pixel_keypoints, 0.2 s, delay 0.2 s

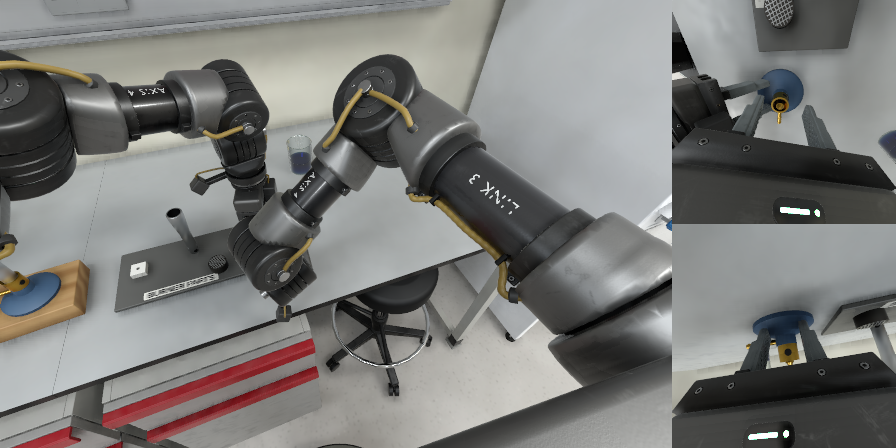R -131 78 676, -26 -1 97, -93 26 -24, 40. L -158 3 642, 0 67 74, -9 -73 67, 55. Camera 575, 0 -68 -73

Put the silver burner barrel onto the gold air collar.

R445563504453546502429557505 L358399434367462430390486456
